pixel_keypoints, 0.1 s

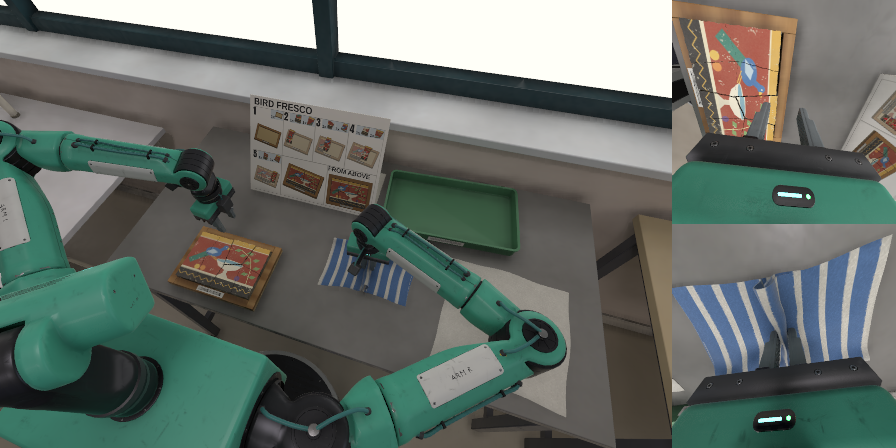R 91 115 907, 5 55 83, -95 -22 20, 13. L -303 -8 889, 5 54 84, 38 -79 48, 40. Base. Camera 838, -4 -55 -84

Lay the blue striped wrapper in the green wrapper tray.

R533530503536562504528559502 L374454500 B500500500
